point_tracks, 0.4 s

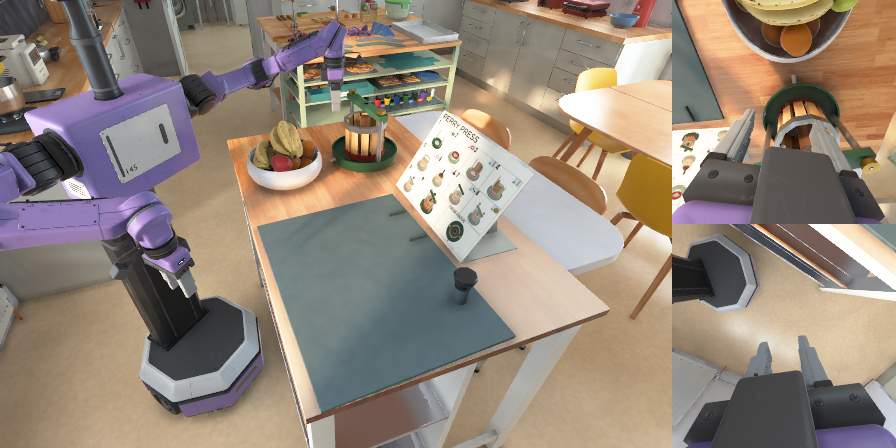R -342 137 847, 5 73 68, 86 31 -40, 38. L -2 -417 1305, 2 76 65, -7 -65 76, 76. Base. Camera 1674, -1 -77 -64
0: (161.8, 248.0, 0.765)
1: (172.6, 279.8, 0.859)
2: (190.8, 289.6, 0.835)
10: (333.6, 65.5, 1.227)
11: (333.4, 96.1, 1.341)
12: (335.3, 107.3, 1.269)
base: (0.000, 0.000, 0.000)

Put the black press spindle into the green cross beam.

0: (161.8, 248.1, 0.765)
1: (172.6, 279.9, 0.859)
2: (190.8, 289.7, 0.835)
10: (320.4, 79.3, 1.145)
11: (321.8, 110.9, 1.259)
12: (321.6, 123.5, 1.186)
